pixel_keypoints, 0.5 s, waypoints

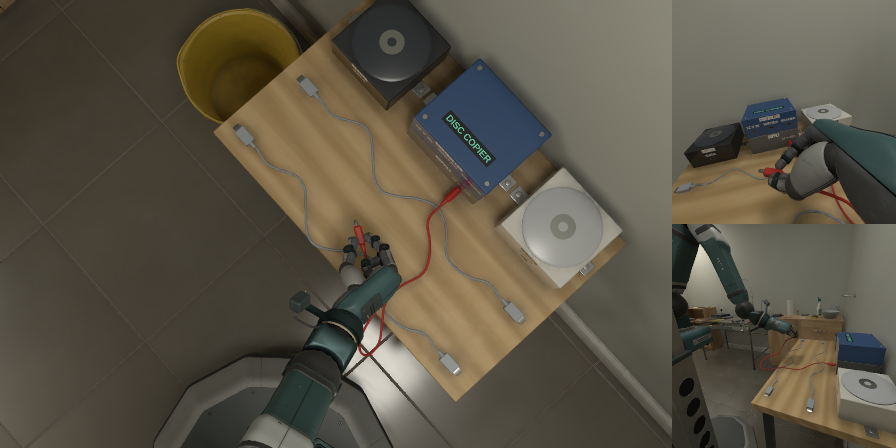R 38 28 1255, -18 -68 71, 97 -23 3, 1, tips 16 36 124, 17 58 125, 7 45 63. Base. Camera 1373, 1 -10 -100

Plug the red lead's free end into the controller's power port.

R543616500520529500530525500t501509497i501491497m500500500 B644483362
